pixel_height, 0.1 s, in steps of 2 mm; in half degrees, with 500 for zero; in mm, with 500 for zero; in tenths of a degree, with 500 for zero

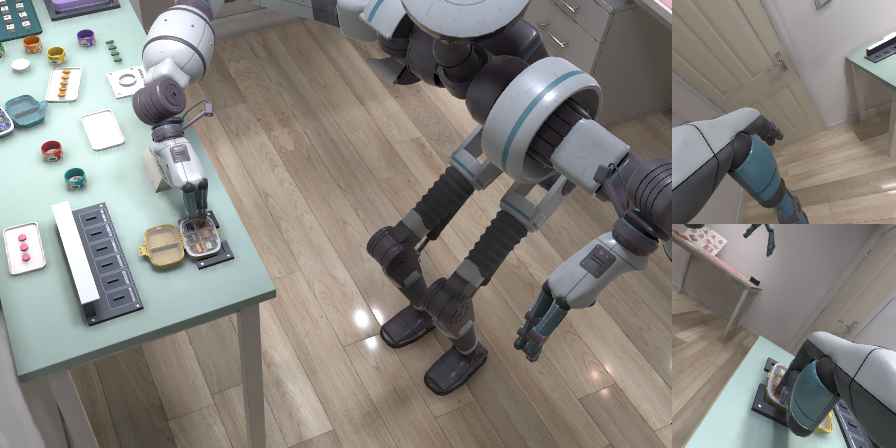R -233 1233 1111, 11 95 -30, 34 -32 -89, 0, tips 29 55 100, 26 60 154, 8 54 93. L 380 978 693, 0 100 0, 79 0 62, 119, tips 21 14 152, 30 -130 154, 6 -130 154. Base. Camera 2066, 3 74 67, 100 -4 0

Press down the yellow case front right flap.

R197218415500500500500t500500500i500499500m500500500 L557320544 B500500500
